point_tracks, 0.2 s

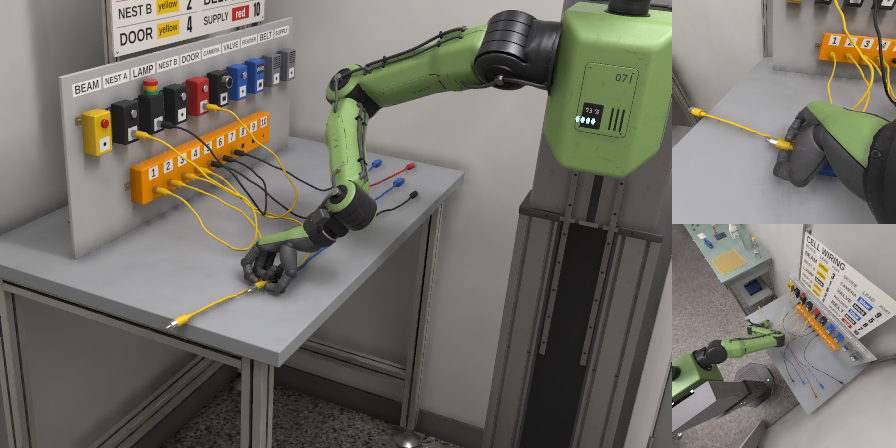R -131 119 1412, -34 94 0, -81 -30 50, 4, tips 18 35 106, 18 65 106, 7 43 74, -10 40 67. Base. Camera 676, 6 -92 -40
0: (283.8, 226.4, 1.412)
1: (265.6, 292.8, 1.406)
2: (255.1, 288.1, 1.418)
3: (0.018, 0.035, 0.106)
4: (0.018, 0.065, 0.106)
5: (0.007, 0.043, 0.074)
6: (-0.010, 0.040, 0.067)
base: (0.000, 0.000, 0.000)

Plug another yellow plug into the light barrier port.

0: (282.3, 228.1, 1.415)
1: (263.4, 293.9, 1.409)
2: (254.7, 290.1, 1.419)
3: (0.019, 0.046, 0.099)
4: (0.020, 0.053, 0.101)
5: (0.007, 0.043, 0.071)
6: (-0.010, 0.040, 0.064)
